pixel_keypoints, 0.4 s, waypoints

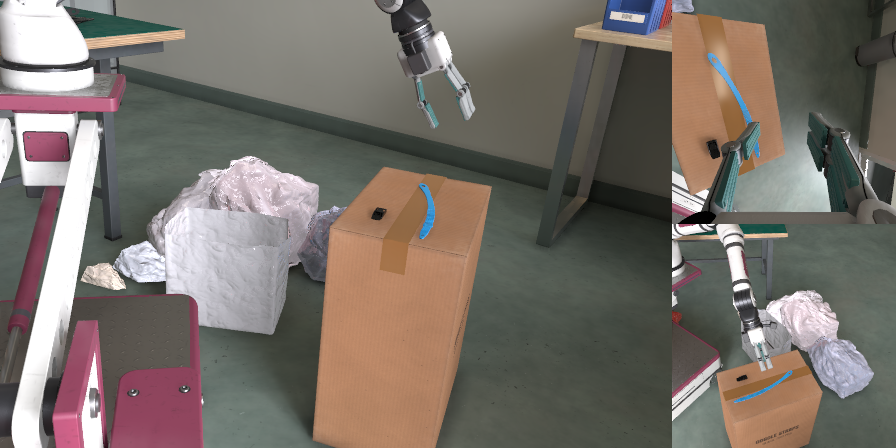R 214 -210 1229, 43 84 33, 81 -20 -55, 61. Camera 1021, 8 -91 -41

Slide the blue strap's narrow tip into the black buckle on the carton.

R605257498603355494645337508
